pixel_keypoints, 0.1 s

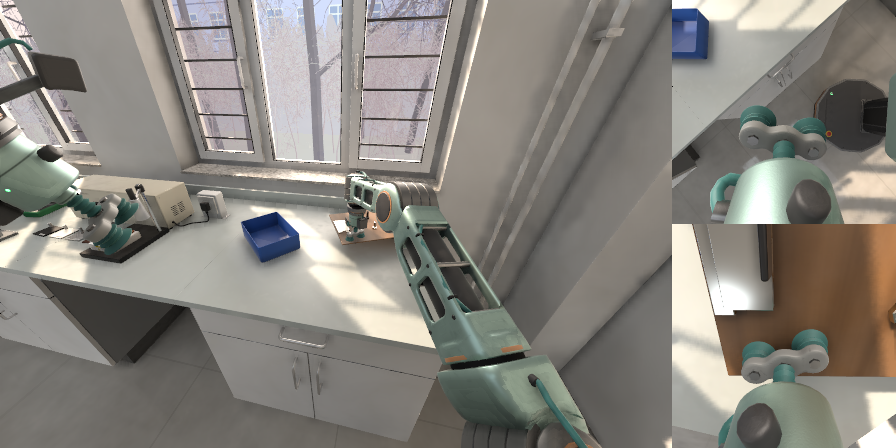R 71 49 853, -1 86 51, 88 -24 42, 0. L -241 3 261, 34 56 76, 41 64 -66, 40. Camera 555, 0 -85 -52

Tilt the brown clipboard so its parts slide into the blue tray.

R515474464512520466516517469 L131370500
